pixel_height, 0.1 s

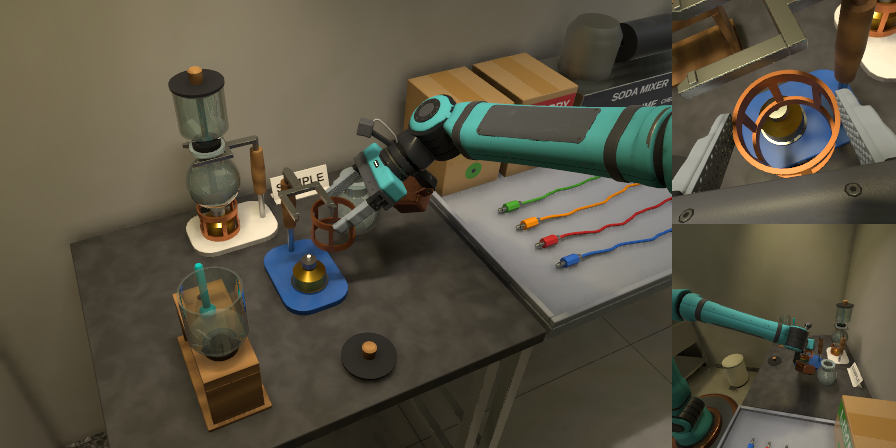R 2 651 783, -76 63 -17, -22 0 97, 77. Camera 811, 0 66 75, 100 0 0

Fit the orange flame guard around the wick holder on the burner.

R321227140500500499490
